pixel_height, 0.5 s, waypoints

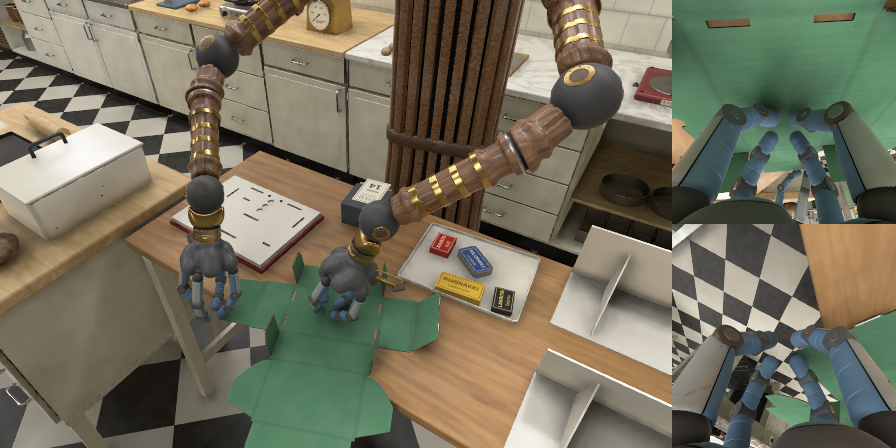R -322 840 693, -8 93 -36, 99 2 -17, 30, tips 0 -25 179, 25 0 179, 0 24 179, -25 0 179. L -39 839 694, -38 93 2, 47 21 -86, 28, tips 0 22 177, 21 -1 177, 0 -25 179, -25 0 179. Base. Camera 863, -2 65 76, 100 3 0

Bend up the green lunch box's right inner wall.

R214312018498499493501i500500500m500502500r500500500 L330307016501500500510t500511505i514505506m500499500r499500500 B500500500
